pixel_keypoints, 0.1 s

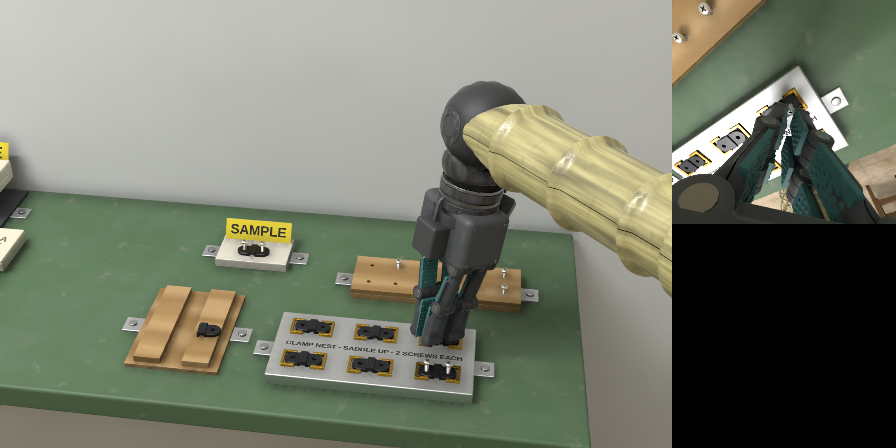R 112 107 1107, -15 88 45, 50 46 -73, 7. Camera 1533, 0 -84 -54

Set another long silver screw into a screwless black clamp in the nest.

R625502500597631507600650507
